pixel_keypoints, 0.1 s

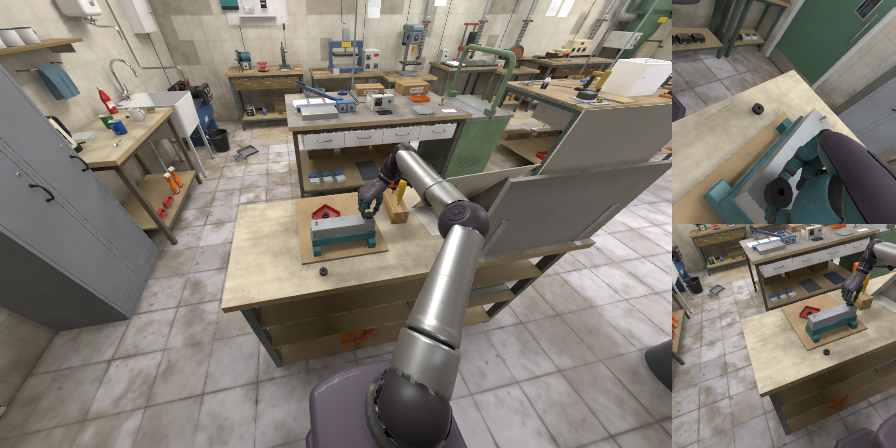R 123 -36 843, -1 72 69, -90 30 -31, 14, tips 15 25 124, 15 65 126, 6 43 72, -10 40 64, -21 39 58. Base. Camera 708, 0 -72 -69

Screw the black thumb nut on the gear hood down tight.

R535445500534483497530485502t501514496i502485495m500500497r500500497l501501498 B500500500
